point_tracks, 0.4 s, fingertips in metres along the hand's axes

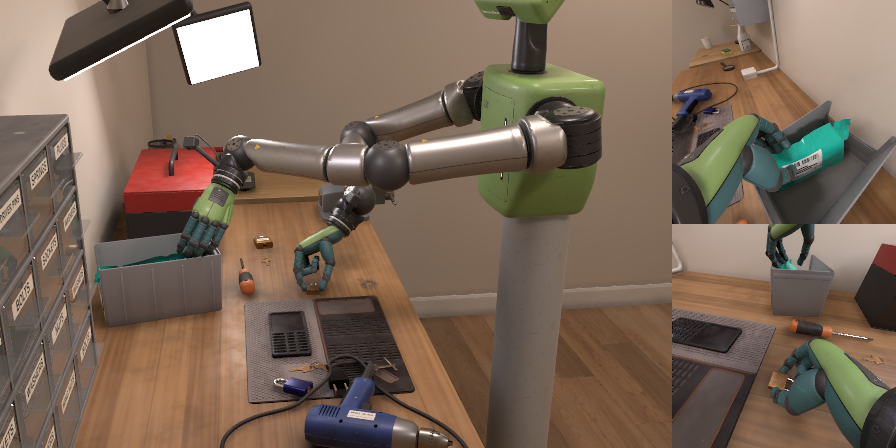R -49 132 1682, 1 97 -22, -100 0 -3, 12, tips 17 28 124, 16 66 125, 7 43 66, -10 40 59, -21 40 53. L -304 41 1576, -49 82 29, -2 -34 94, 26, tips 15 -27 124, 21 -67 125, 4 -67 125, -13 -70 122, -28 -70 109. Camera 706, 0 -94 -34
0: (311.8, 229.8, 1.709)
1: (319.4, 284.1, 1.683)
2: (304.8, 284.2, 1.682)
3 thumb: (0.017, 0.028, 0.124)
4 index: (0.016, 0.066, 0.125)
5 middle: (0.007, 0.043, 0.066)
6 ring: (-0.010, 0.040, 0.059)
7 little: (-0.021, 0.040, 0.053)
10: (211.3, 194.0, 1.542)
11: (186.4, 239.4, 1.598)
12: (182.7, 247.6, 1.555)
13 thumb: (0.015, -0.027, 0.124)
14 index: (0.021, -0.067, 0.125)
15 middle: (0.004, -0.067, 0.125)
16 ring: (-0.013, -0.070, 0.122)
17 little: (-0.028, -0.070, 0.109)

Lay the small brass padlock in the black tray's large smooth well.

0: (311.5, 229.2, 1.709)
1: (316.5, 283.5, 1.683)
2: (307.2, 283.6, 1.682)
3 thumb: (0.018, 0.051, 0.116)
4 index: (0.019, 0.043, 0.117)
5 middle: (0.007, 0.044, 0.063)
6 ring: (-0.011, 0.042, 0.056)
7 little: (-0.021, 0.041, 0.051)
10: (214.1, 178.3, 1.527)
11: (188.8, 223.4, 1.587)
12: (184.1, 232.8, 1.536)
13 thumb: (0.015, -0.022, 0.124)
14 index: (0.021, -0.072, 0.125)
15 middle: (0.004, -0.072, 0.125)
16 ring: (-0.012, -0.073, 0.122)
17 little: (-0.028, -0.075, 0.109)
